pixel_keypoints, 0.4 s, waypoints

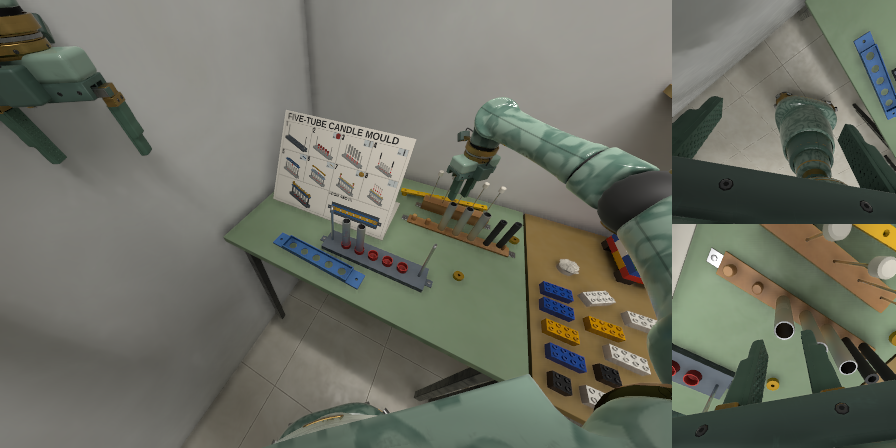R 353 -86 644, 2 68 73, 95 -24 20, 33. L -362 -113 342, -1 67 74, 98 -15 14, 110. Base. Camera 1379, 0 -67 -74

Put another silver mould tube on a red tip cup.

R630423566607476557621470557 L182243500 B500500500
